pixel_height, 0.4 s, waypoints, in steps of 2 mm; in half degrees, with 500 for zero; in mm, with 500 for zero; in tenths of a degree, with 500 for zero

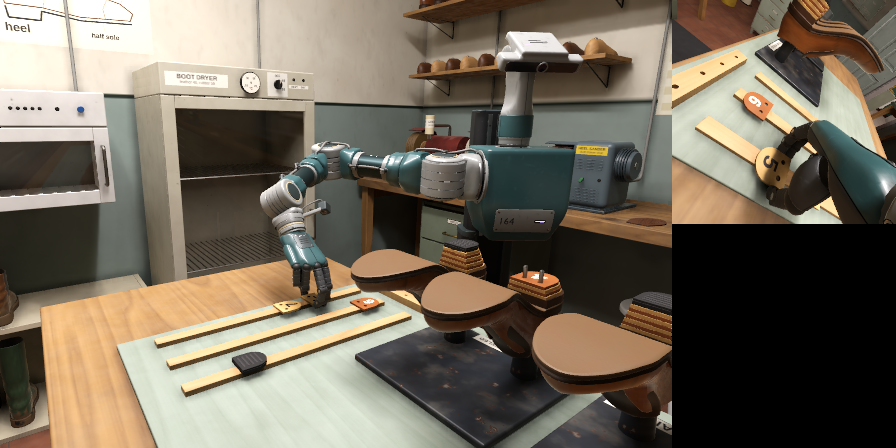R -47 361 852, 0 100 -2, 57 -1 -82, 45, tips 15 16 124, 24 77 125, 6 77 125, -10 40 61, -21 40 56. Base. Camera 1208, 0 23 97, 100 -1 0

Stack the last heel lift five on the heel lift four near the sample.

R313279443500500500486t500508499i500496499m500496499r500500497l500501497 B500500500
